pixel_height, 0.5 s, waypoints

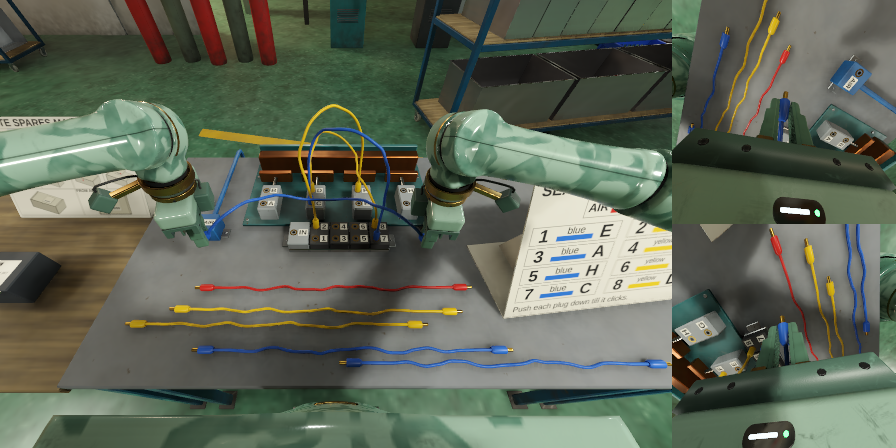R 175 403 286, 5 100 0, -16 1 -99, 14. L -250 388 279, -7 100 -1, -29 -1 96, 14. Base. Head 0 52. Camera 573, 0 78 62, 100 0 0

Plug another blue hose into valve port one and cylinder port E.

R428214198512510559486 L244207222523480443486 B500500500 E500500
